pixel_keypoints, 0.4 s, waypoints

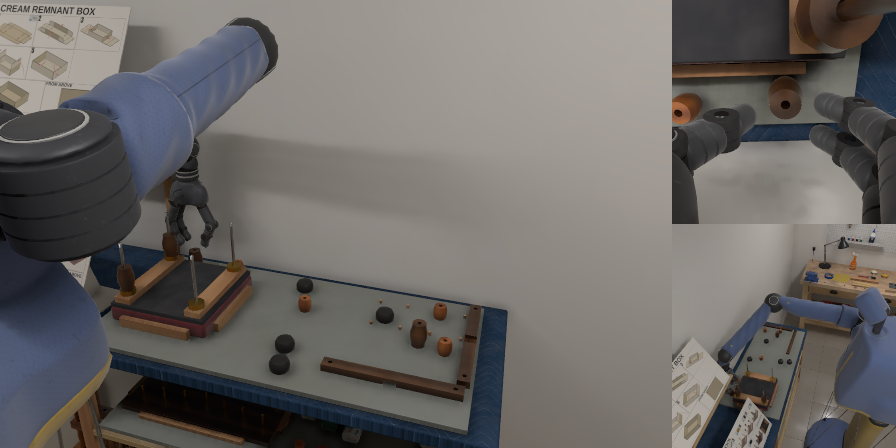R -400 39 1562, -1 91 42, -92 -17 35, 46, tips 0 -35 177, 15 34 179, -15 34 179. Base. Camera 801, 1 -91 -41

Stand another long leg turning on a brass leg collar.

R356482511t500500500i500500500m500500500 B500500500
